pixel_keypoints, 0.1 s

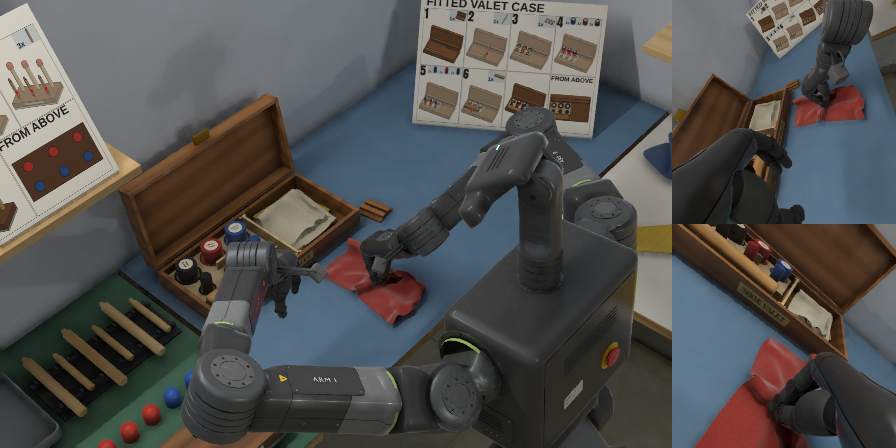R 85 109 2020, 4 71 71, -70 -48 52, 0, tips 15 43 125, 23 46 124, 6 46 125, -10 41 58, -21 39 53. L -88 132 1768, 5 72 69, -19 68 -70, 43, tips 15 -18 124, 24 -76 125, 6 -76 125, -10 -40 66, -21 -40 59. Base. Camera 1496, -5 -72 -69

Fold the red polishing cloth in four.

R540515499546583498536573500t504530486i495487494m498488493r500501498l500501499 L444539500445632499454589501t500500499i499500499m500500500r500500500l500500500 B500500500
